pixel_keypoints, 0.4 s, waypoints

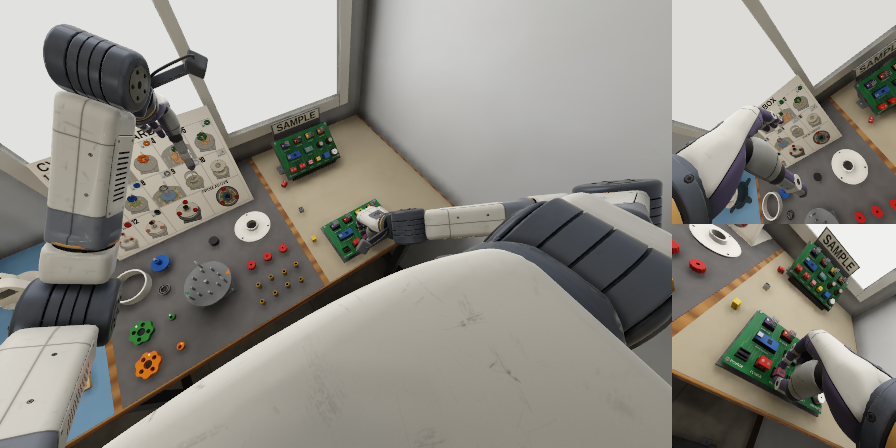R 88 35 740, 0 52 86, -52 -73 44, 5, tips 15 33 124, 16 60 125, 7 45 63, -10 43 57, -22 42 52. L -312 -158 506, 0 52 86, 53 73 -44, 96, tips 15 12 123, 21 -106 124, 4 -106 125, -13 -107 122, -28 -104 102. Base. Camera 688, 0 -52 -86

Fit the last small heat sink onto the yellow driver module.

R533482496532522494525509499t500499500i499502500m499499506r500498506l501499504 L307295500
